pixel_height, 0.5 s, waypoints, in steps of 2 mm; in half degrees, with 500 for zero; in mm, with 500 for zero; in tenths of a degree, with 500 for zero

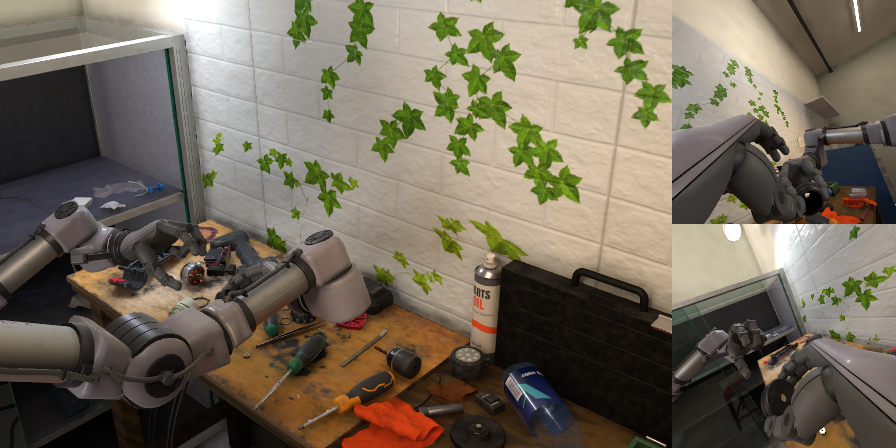R -192 620 1023, -87 49 0, -6 -11 99, 45, tips 15 16 124, 23 75 125, 5 76 125, -12 42 56, -28 39 51. L -271 575 1067, 71 39 -58, -56 81 -14, 56, tips 15 -11 124, 24 -82 125, 5 -82 125, -11 -40 66, -27 -38 59. Base. Camera 1462, -1 43 90, 100 3 0

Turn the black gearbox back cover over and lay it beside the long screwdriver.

R240320404520466443486t502527494i499487497m500486496r500501500l500501499 L193268429469492561501t500500500i500500500m500500500r500500499l500500500 B500500500
